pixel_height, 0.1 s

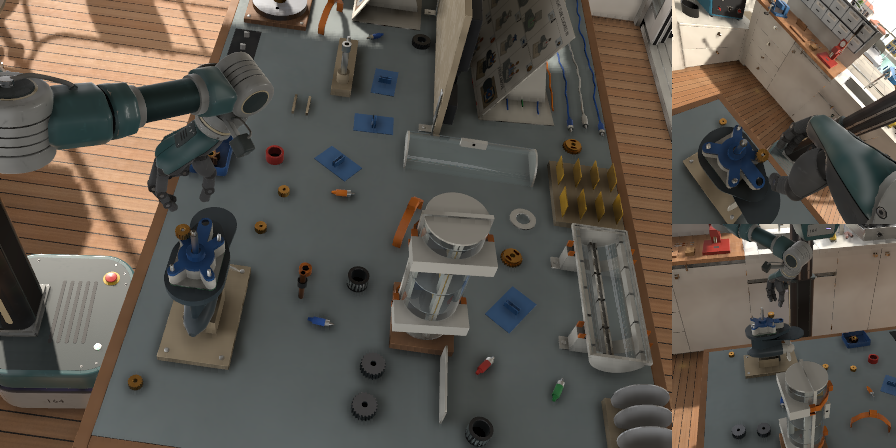R -164 874 733, 6 100 -6, -97 4 -25, 36, tips 15 22 124, 24 72 125, 7 72 125, -10 40 66, -21 39 58. Camera 1163, 7 78 62, 100 -9 0

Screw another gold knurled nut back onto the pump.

R207185273500478502501t499499500m500500500r500500500l500500500
